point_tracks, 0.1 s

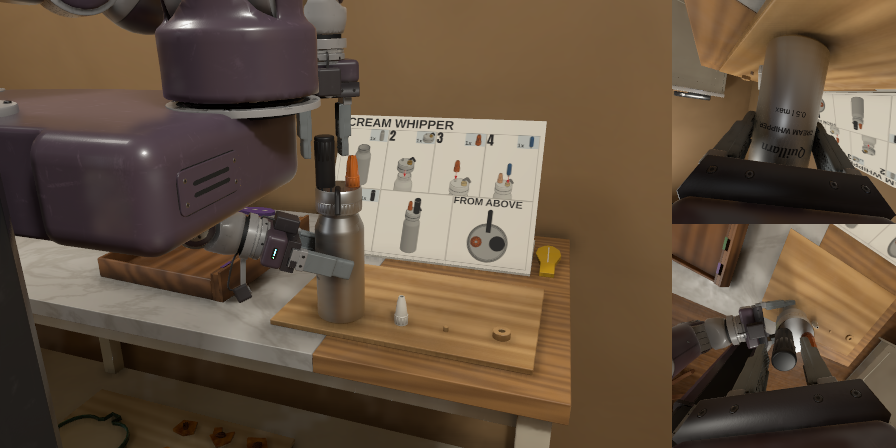R -17 -111 815, 2 94 33, 97 -10 23, 44. L 5 53 873, 94 24 25, -17 -32 93, 76. Base. Camera 447, -2 -94 -33
0: (320.8, 61.2, 0.775)
1: (301.7, 148.4, 0.808)
2: (344.8, 145.1, 0.823)
10: (263.5, 239.0, 0.843)
11: (333.1, 246.0, 0.918)
12: (343.6, 269.2, 0.829)
base: (0.000, 0.000, 0.000)

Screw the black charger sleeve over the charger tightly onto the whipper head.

0: (320.9, 61.3, 0.775)
1: (305.3, 150.0, 0.797)
2: (340.7, 143.7, 0.834)
10: (263.4, 238.6, 0.843)
11: (333.5, 246.9, 0.913)
12: (342.8, 267.6, 0.833)
